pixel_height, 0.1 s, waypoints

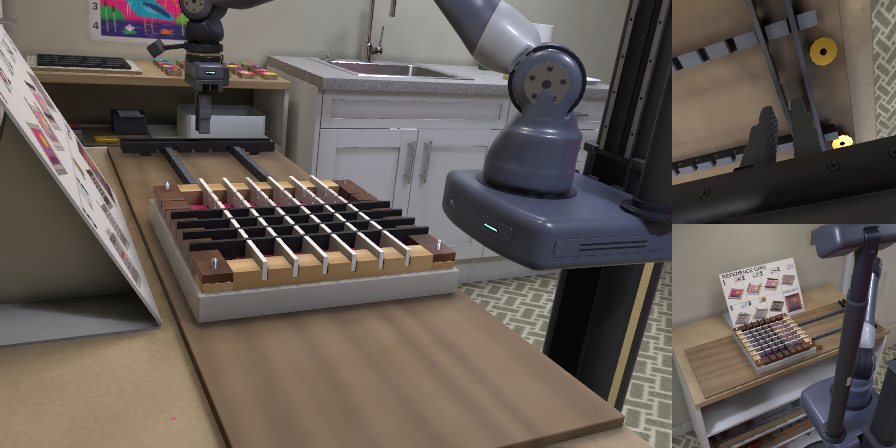R -228 260 1211, 1 100 0, -40 0 92, 16. Base. Camera 329, 3 34 94, 100 -9 0

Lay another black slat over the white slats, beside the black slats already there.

R201126067 B501500500
